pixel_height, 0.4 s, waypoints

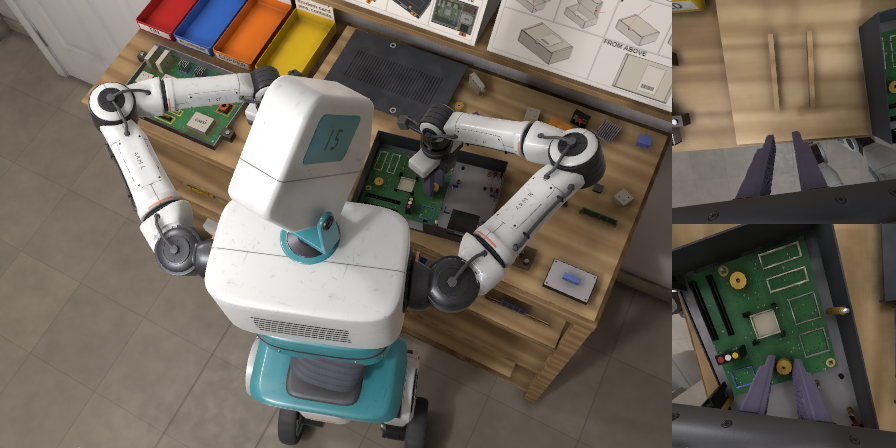R 92 1407 787, 0 100 0, 72 0 70, 27. L -250 1341 855, 0 100 -1, 91 0 -42, 26. Base. Camera 1448, -9 89 44, 100 10 0

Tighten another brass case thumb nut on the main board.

R433185042500412500500 L286153107
